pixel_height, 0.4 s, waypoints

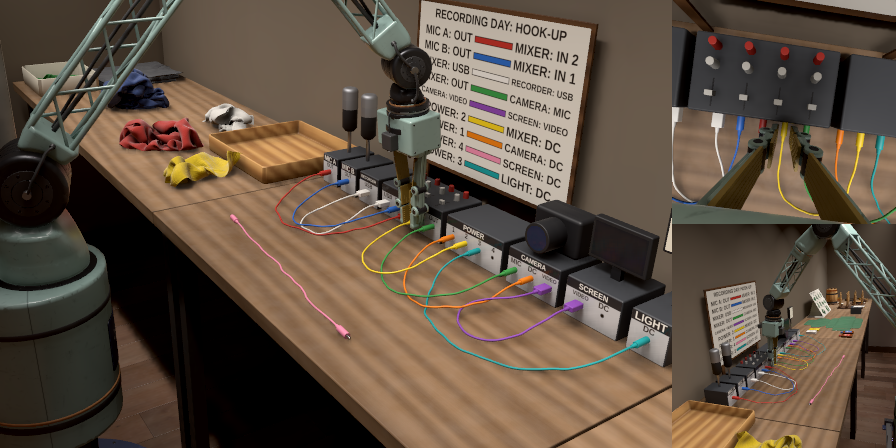R 177 631 1515, 9 99 6, 55 0 -84, 23. Base. Camera 686, 0 40 92, 100 -1 0

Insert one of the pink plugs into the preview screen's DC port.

R404201099500514500500 B500500500
